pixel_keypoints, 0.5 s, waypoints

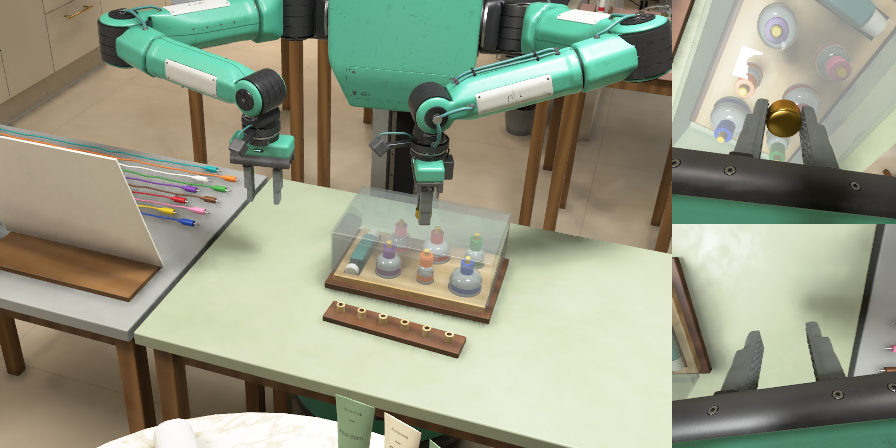R -135 -54 1618, -1 85 53, -98 -11 16, 40. L 160 -20 1566, -1 85 53, -1 -53 85, 29. Base. Camera 959, 1 -85 -53

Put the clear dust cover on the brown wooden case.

R425370500 L589408507585487502586501511 B500500500
